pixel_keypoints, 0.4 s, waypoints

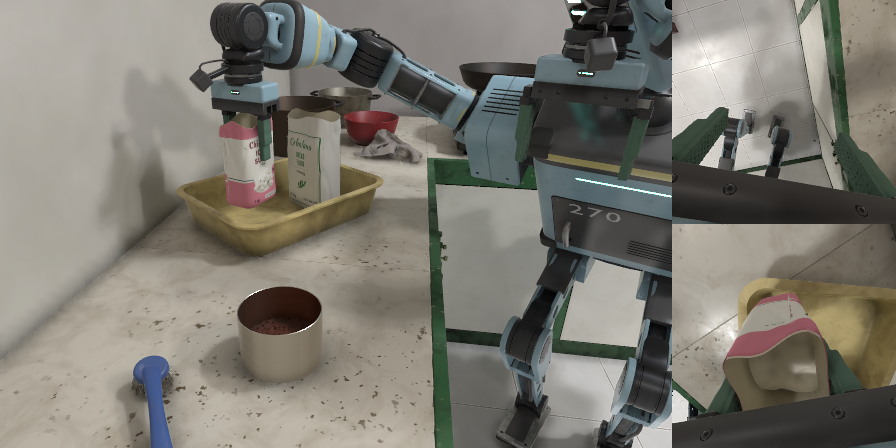R -157 -132 865, 0 91 43, -88 -20 43, 59. L 294 -80 600, 0 91 42, -81 -25 53, 110. Camera 439, 0 -91 -42

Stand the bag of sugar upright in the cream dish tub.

R387297616404394606382383613 L755252500
